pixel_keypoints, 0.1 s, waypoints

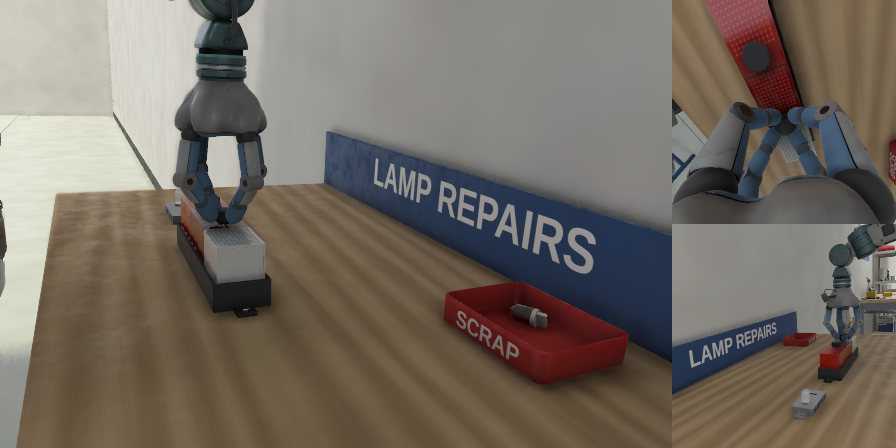R -146 -22 723, -4 96 27, 75 21 -63, 20, tips 0 -18 157, 20 0 157, 0 22 157, -19 0 156. Base. Camera 1130, 5 -96 -27

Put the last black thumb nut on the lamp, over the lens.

R386335499383473496390480502t500518490i471500483m499470482r526501485 B500500500
